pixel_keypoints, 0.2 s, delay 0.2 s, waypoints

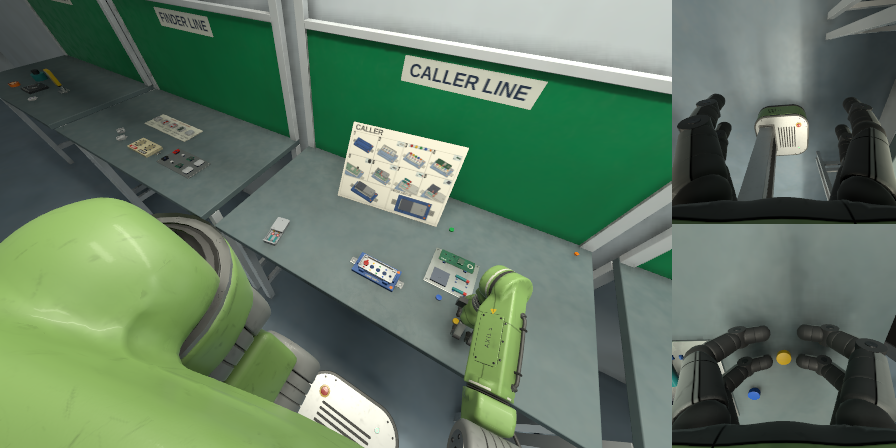R 370 297 704, 4 64 77, -53 67 -53, 26, tips 18 -21 130, 18 21 131, -18 21 131, -18 -21 131. L -493 199 668, 0 63 78, 61 -62 50, 126, tips 18 74 147, 18 -74 147, -18 -74 147, -18 74 147. Base. Camera 742, 0 -62 -78

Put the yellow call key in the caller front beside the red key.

R641627500626641497622658503t500507500i500495500m500495500r500505500 L294577498347577499296637499 B500500500
